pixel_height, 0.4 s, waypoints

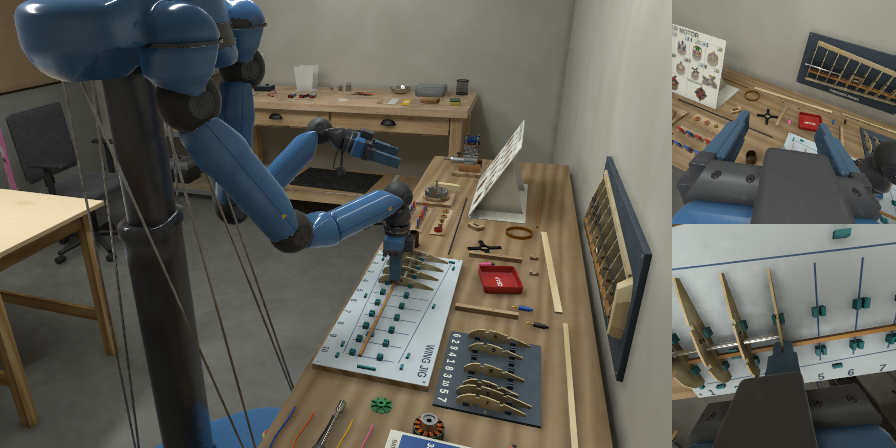R 144 705 1286, 0 100 0, -33 0 -95, 2. L 156 442 1495, 94 34 -6, -6 0 -100, 94. Base. Camera 752, -1 40 92, 100 2 0

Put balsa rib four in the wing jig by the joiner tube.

R395274046500500500512 L394156310 B500500500
